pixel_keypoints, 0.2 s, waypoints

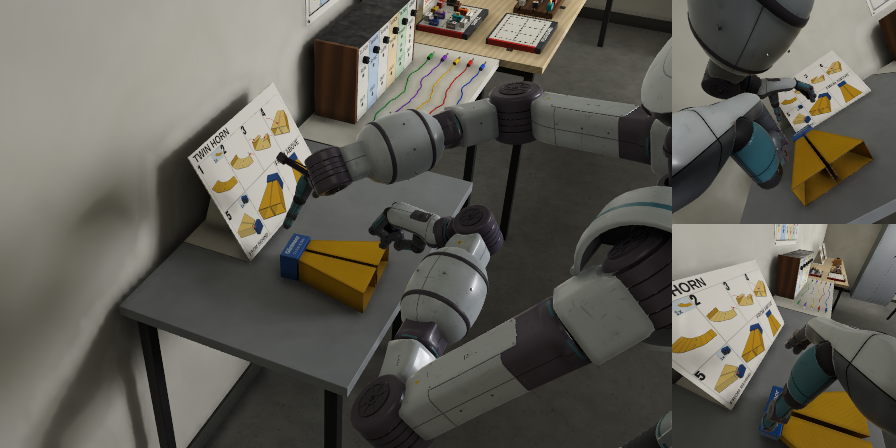R -83 -45 1954, -40 63 66, 35 -56 75, 119, tips 21 -14 152, 30 130 153, 6 130 155. L 107 46 1828, -45 54 72, 75 67 -3, 0, tips 30 -55 100, 26 -60 154, 8 -54 93. Base. Camera 1306, 1 -80 -60

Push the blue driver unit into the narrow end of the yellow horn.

done
